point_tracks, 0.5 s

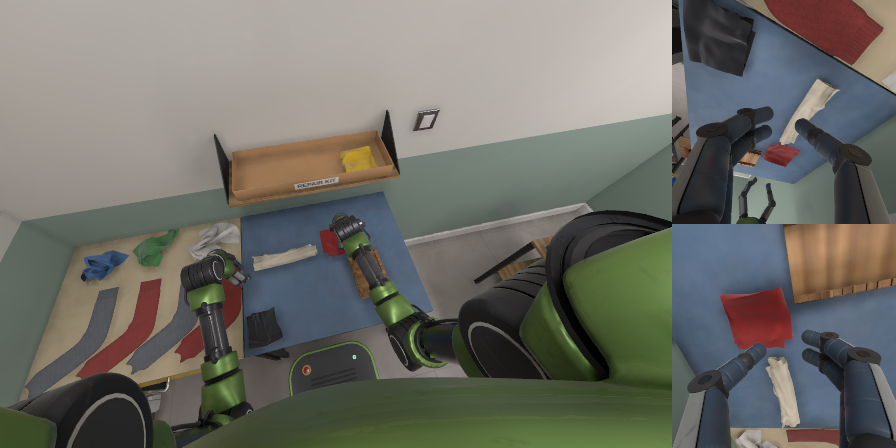R 20 62 976, -2 47 88, 19 87 -46, 39, tips 0 -28 145, 12 27 146, -12 27 146. L -323 166 835, 21 39 89, -55 -71 44, 24, tips 0 21 146, 12 -20 146, -12 -20 146. Base. Camera 1789, 0 -53 -85
0: (341.2, 224.6, 0.870)
1: (338.6, 231.9, 0.989)
2: (341.4, 245.0, 0.963)
3: (0.000, -0.028, 0.145)
4: (0.012, 0.027, 0.146)
5: (-0.012, 0.027, 0.146)
10: (219.1, 262.6, 0.728)
11: (239.1, 266.2, 0.845)
12: (243.9, 276.3, 0.826)
13: (0.000, 0.021, 0.146)
14: (0.012, -0.020, 0.146)
15: (-0.012, -0.020, 0.146)
base: (0.000, 0.000, 0.000)

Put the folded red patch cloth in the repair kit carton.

0: (339.5, 230.6, 0.932)
1: (336.9, 237.2, 1.051)
2: (340.1, 249.5, 1.024)
10: (219.1, 262.5, 0.728)
11: (239.1, 266.1, 0.845)
12: (243.9, 276.3, 0.826)
13: (0.000, 0.022, 0.146)
